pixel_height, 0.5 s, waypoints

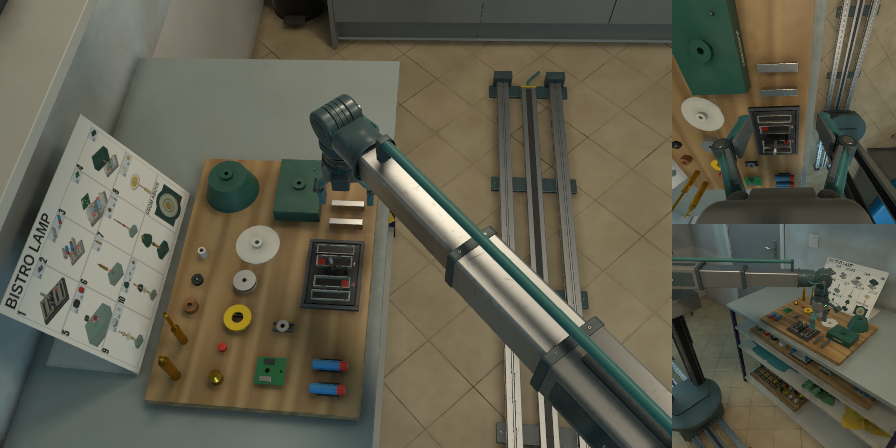R -68 1081 733, 0 100 0, 99 0 -10, 80. Base. Camera 1218, -7 85 53, 100 8 0

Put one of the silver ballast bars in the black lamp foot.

R345220044 B500500500
